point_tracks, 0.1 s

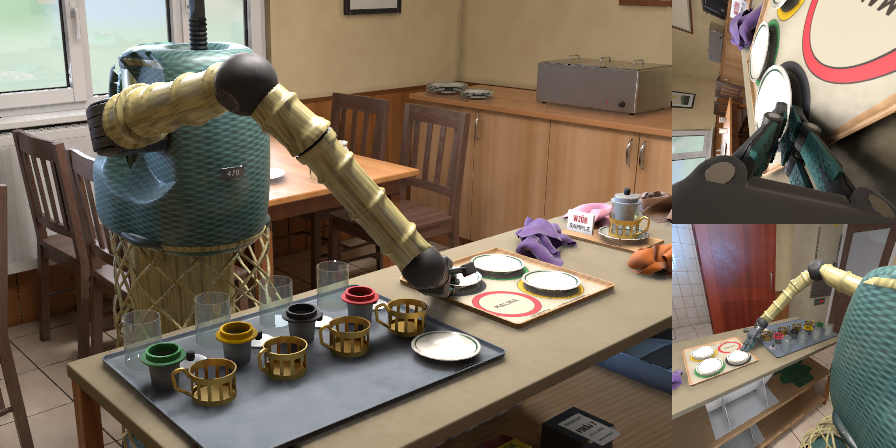R 242 133 1800, 32 22 92, -16 97 -17, 5. Base. Camera 669, -1 -96 -29
0: (434.0, 275.1, 1.690)
1: (446.3, 278.0, 1.803)
2: (444.7, 289.4, 1.798)
base: (0.000, 0.000, 0.000)

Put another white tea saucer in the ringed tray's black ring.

0: (434.1, 274.2, 1.690)
1: (446.9, 273.7, 1.804)
2: (444.3, 291.9, 1.797)
